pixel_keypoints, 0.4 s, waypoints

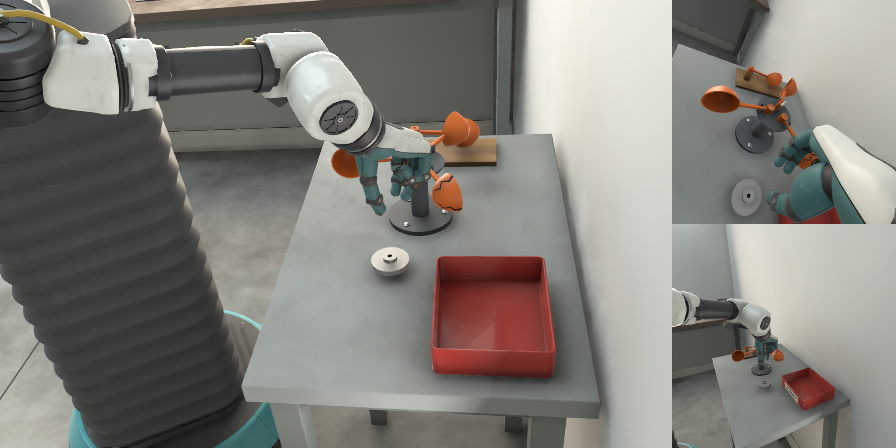R 73 -37 902, 12 80 59, 68 -50 53, 28, tips 15 24 125, 24 67 126, 6 67 126, -10 40 66, -21 39 59. Base. Camera 635, -13 -80 -59

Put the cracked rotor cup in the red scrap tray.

R577254504570387510595372497t501504499i500497500m500499500r500500500l500501500 B500500500
